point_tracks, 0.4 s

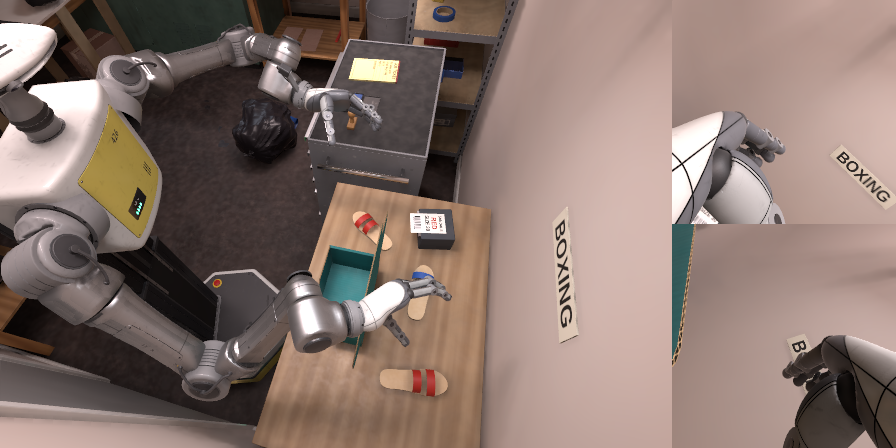R 169 183 702, 75 49 45, 57 -82 -7, 104, tips 9 -10 133, 25 112 135, 7 113 135, -11 113 131. L 44 -220 816, 45 86 -24, -89 40 -23, 104, tips 9 10 133, 25 -112 135, 6 -113 135, -11 -113 131. Base. Camera 1083, -6 -52 -85
0: (377.4, 290.0, 0.648)
1: (400.8, 338.1, 0.707)
2: (437.0, 289.2, 0.698)
3: (0.009, -0.010, 0.133)
4: (0.025, 0.112, 0.135)
5: (0.007, 0.113, 0.135)
6: (-0.011, 0.113, 0.131)
10: (330.8, 89.7, 0.845)
11: (330.3, 138.2, 0.802)
12: (376.4, 120.4, 0.831)
13: (0.009, 0.010, 0.133)
14: (0.025, -0.112, 0.135)
15: (0.006, -0.113, 0.135)
16: (-0.011, -0.113, 0.131)
base: (0.000, 0.000, 0.000)

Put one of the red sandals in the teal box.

0: (377.7, 289.2, 0.649)
1: (401.1, 337.4, 0.707)
2: (437.2, 288.5, 0.699)
10: (331.2, 89.6, 0.846)
11: (330.7, 137.8, 0.803)
12: (376.7, 120.1, 0.832)
base: (-0.015, -0.038, 0.039)
